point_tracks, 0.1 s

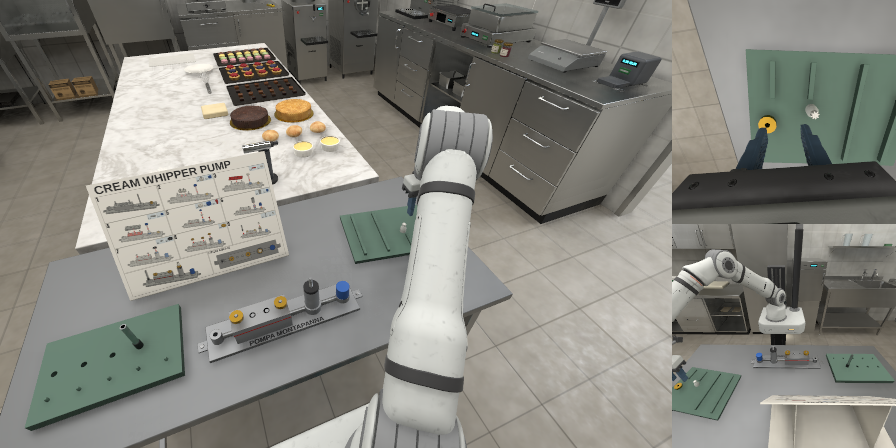R 248 -44 977, 0 73 68, -95 22 -24, 42. Base. Camera 715, 0 -73 -68
0: (424.8, 175.2, 0.896)
1: (426.3, 206.2, 0.985)
2: (408.1, 210.5, 0.970)
base: (0.000, 0.000, 0.000)

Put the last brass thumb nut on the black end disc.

0: (428.8, 175.9, 0.913)
1: (429.5, 205.6, 1.004)
2: (412.3, 210.7, 0.987)
